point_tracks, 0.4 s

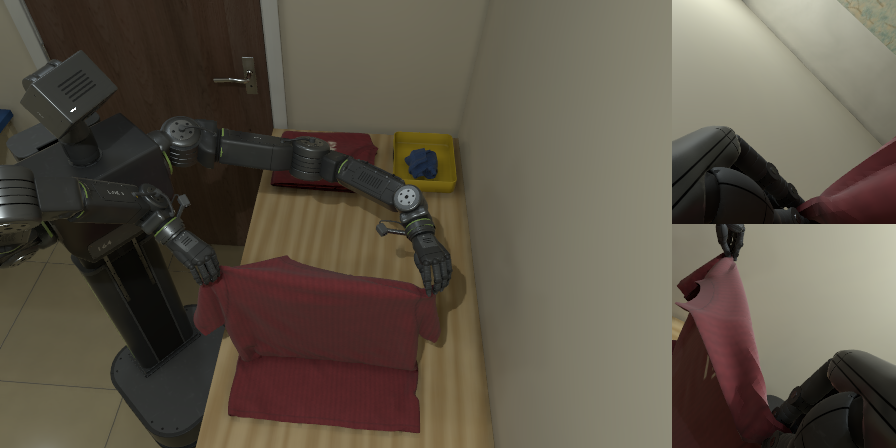R -263 107 1117, 25 75 61, 78 22 -59, 0, tips 12 33 104, 19 42 106, 3 41 106, -11 39 103, -23 40 92. L 199 139 1094, 15 98 14, -18 -11 98, 0, tips 13 -30 106, 18 -42 105, 3 -39 106, -10 -38 103, -23 -40 92. Base. Camera 1265, 1 -65 -76
0: (189.0, 231.6, 1.043)
1: (209.7, 271.7, 1.122)
2: (215.6, 274.2, 1.111)
3: (0.012, 0.033, 0.104)
4: (0.019, 0.042, 0.106)
5: (0.003, 0.041, 0.106)
6: (-0.011, 0.039, 0.103)
7: (-0.023, 0.040, 0.092)
10: (422.2, 233.3, 1.078)
11: (427.9, 287.7, 1.104)
12: (431.2, 290.0, 1.085)
13: (0.013, -0.030, 0.106)
14: (0.018, -0.042, 0.105)
15: (0.003, -0.039, 0.106)
16: (-0.010, -0.038, 0.103)
17: (-0.023, -0.040, 0.092)
base: (0.000, 0.000, 0.000)

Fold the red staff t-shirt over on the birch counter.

0: (189.3, 227.8, 1.048)
1: (209.8, 268.4, 1.127)
2: (215.8, 270.8, 1.115)
3: (0.019, 0.074, 0.076)
4: (0.014, 0.016, 0.090)
5: (0.005, 0.027, 0.098)
6: (-0.011, 0.039, 0.102)
10: (422.1, 229.6, 1.082)
11: (427.9, 284.1, 1.108)
12: (431.3, 286.2, 1.088)
13: (0.020, -0.076, 0.076)
14: (0.014, -0.016, 0.091)
15: (0.005, -0.026, 0.098)
16: (-0.010, -0.039, 0.103)
17: (-0.023, -0.041, 0.092)
base: (-0.054, 0.064, -0.004)
